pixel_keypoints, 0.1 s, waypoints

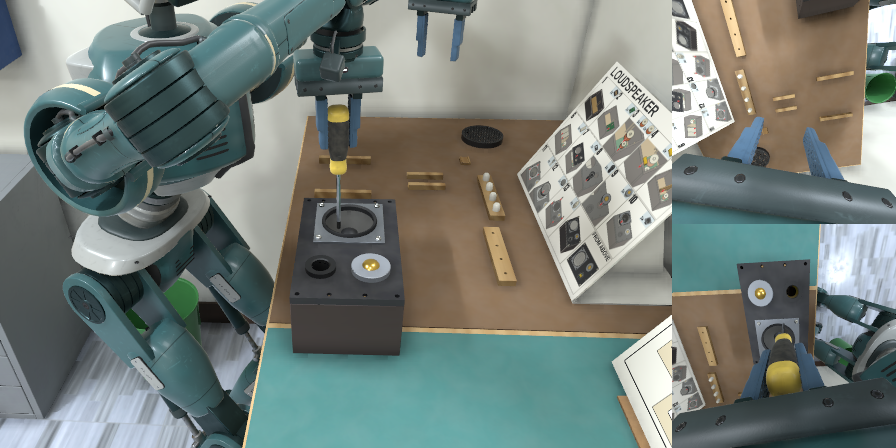R 3 -120 810, 0 82 58, -99 8 -12, 29. L 187 -316 1062, 1 83 56, -90 -24 36, 52. Base. Camera 656, 0 -82 -57

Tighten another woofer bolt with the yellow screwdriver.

R490247502494369506486377497 L607142500 B500501500
